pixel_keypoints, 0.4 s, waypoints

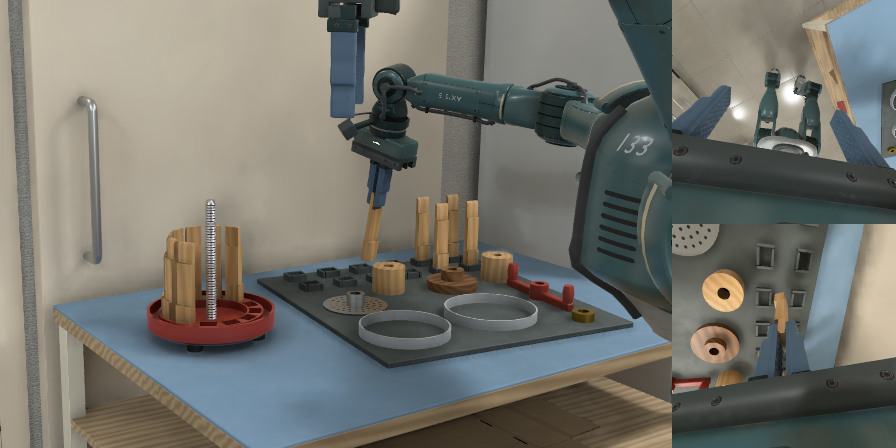R 71 -45 1801, -13 92 38, -71 -35 61, 6. L 11 -117 946, -2 98 22, 9 -22 97, 110. Base. Camera 508, 2 -98 -22

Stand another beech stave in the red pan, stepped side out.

R517365450509469452497464445 B500500500
